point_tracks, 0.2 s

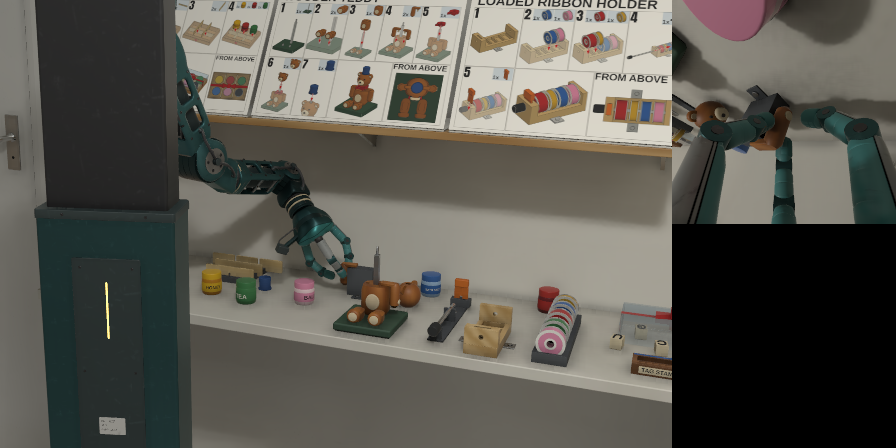R 9 101 2004, 53 82 22, -8 -21 97, 29, tips 0 -20 153, 25 14 152, -17 10 154. Base. Camera 641, 2 -97 -24
0: (310.1, 224.2, 1.978)
1: (340.0, 270.8, 1.981)
2: (338.2, 265.1, 2.028)
3: (0.000, -0.020, 0.153)
4: (0.025, 0.014, 0.152)
5: (-0.017, 0.010, 0.154)
base: (0.000, 0.000, 0.000)

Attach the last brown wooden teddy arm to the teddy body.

0: (310.2, 223.3, 1.977)
1: (339.8, 269.1, 1.987)
2: (338.5, 265.2, 2.020)
3: (0.000, -0.016, 0.151)
5: (-0.011, 0.006, 0.151)
